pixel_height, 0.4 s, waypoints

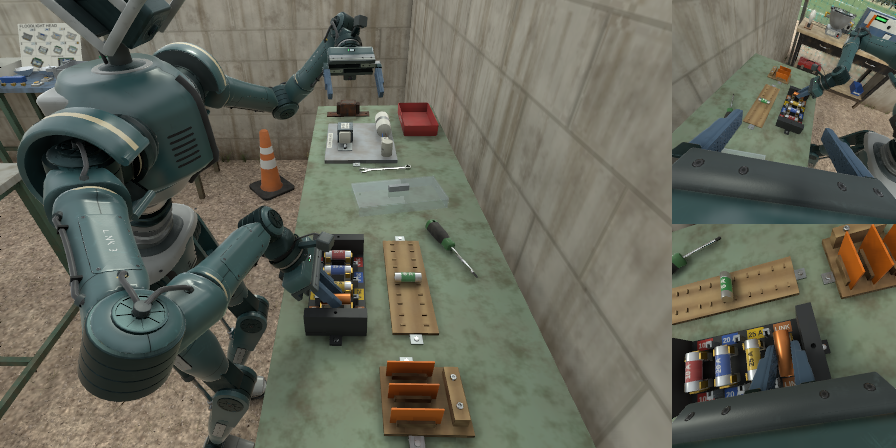R -15 562 504, 58 81 -2, -3 0 -100, 20. L 40 293 898, 9 50 -86, -99 -3 -13, 110. Camera 623, -1 61 80, 100 2 0

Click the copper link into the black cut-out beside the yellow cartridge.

R334304034500500500480 L355091330
